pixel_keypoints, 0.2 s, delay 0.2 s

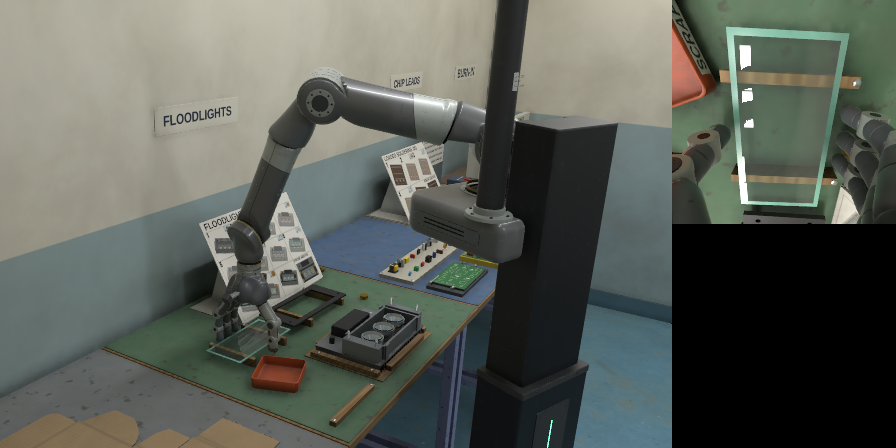R -220 285 1684, -4 95 30, -86 -18 47, 120, tips 0 -72 176, 30 70 178, 0 70 178, -30 70 178. Base. Camera 830, 4 -95 -31

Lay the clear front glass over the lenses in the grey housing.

R413601500433676502394656498t500505500i500492500m500492500r500492500 B500500500
